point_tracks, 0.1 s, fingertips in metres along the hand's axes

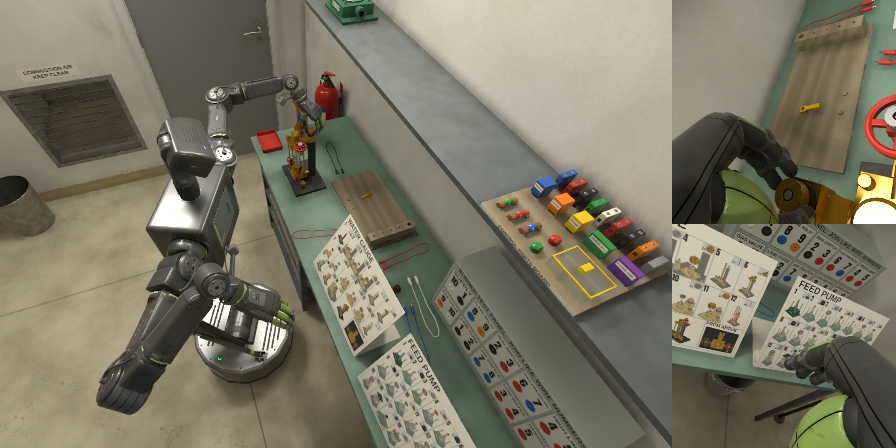R -180 240 948, -5 60 80, 100 8 0, 96, tips 15 -12 123, 21 106 124, 4 106 125, -13 107 122, -28 104 102. L -108 -417 1569, -4 60 80, -90 -37 23, 26, tips 21 -25 124, 23 -68 125, 3 -65 125, -10 -43 56, -22 -41 51. Base. Camera 2114, 4 -60 -80
0: (262.9, 292.1, 0.852)
1: (246.6, 310.5, 0.948)
2: (289.6, 313.7, 0.948)
3 thumb: (0.015, -0.012, 0.123)
4 index: (0.021, 0.106, 0.124)
5 middle: (0.004, 0.106, 0.125)
6 ring: (-0.013, 0.107, 0.122)
7 little: (-0.028, 0.104, 0.102)
10: (310.3, 106.1, 1.473)
11: (306.1, 127.9, 1.574)
12: (315.3, 131.1, 1.564)
13 thumb: (0.021, -0.025, 0.124)
14 index: (0.023, -0.068, 0.125)
15 middle: (0.003, -0.065, 0.125)
16 ring: (-0.010, -0.043, 0.056)
17 little: (-0.022, -0.041, 0.051)
base: (0.000, 0.000, 0.000)

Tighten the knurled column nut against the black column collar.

0: (263.0, 292.1, 0.852)
1: (246.6, 310.5, 0.948)
2: (289.6, 313.7, 0.948)
10: (310.3, 106.1, 1.474)
11: (304.9, 127.4, 1.576)
12: (316.4, 131.4, 1.563)
13 thumb: (0.017, -0.020, 0.124)
14 index: (0.024, -0.072, 0.125)
15 middle: (0.005, -0.072, 0.125)
16 ring: (-0.010, -0.042, 0.061)
17 little: (-0.022, -0.040, 0.056)
